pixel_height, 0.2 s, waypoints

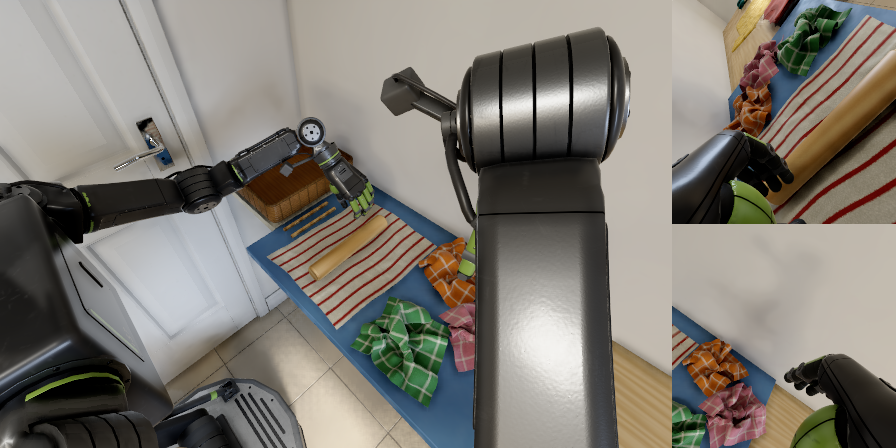R 166 283 242, 0 100 0, 74 0 67, 96, tips 15 -12 123, 21 106 124, 4 106 125, -13 107 122, -28 104 102. L 13 595 628, 16 98 14, -66 0 75, 34, tips 15 -22 125, 21 -71 125, 4 -71 125, -12 -72 122, -28 -75 109. Base. Camera 669, -3 72 69, 100 4 0

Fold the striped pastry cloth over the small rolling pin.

R496238385500500500500 L350203064506500495500t500499500i500499500m500499500r500500499l500501500 B500500500
